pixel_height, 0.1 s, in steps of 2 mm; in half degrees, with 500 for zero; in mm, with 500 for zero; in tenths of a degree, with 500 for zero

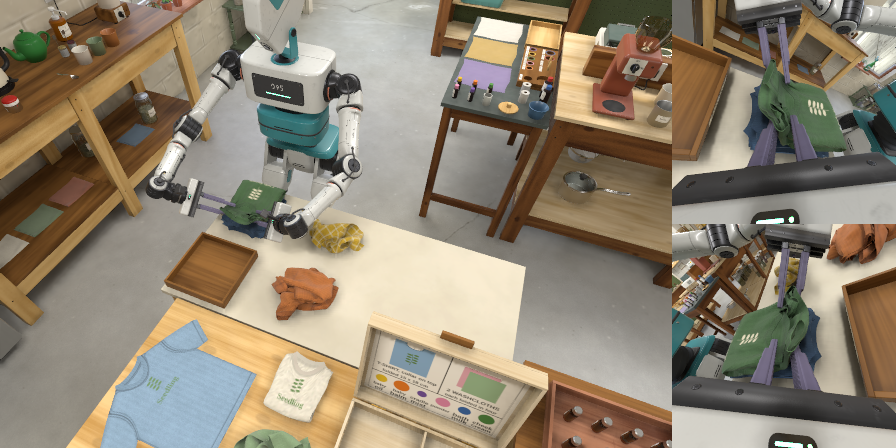R -386 1146 1036, 85 52 9, -28 59 -76, 24. L -277 1146 997, -59 53 61, 27 -58 77, 24. Base. Camera 2018, 0 76 64, 100 0 0

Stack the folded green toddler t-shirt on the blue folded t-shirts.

R226209436497499501500 L259219436497500501500 B500500500
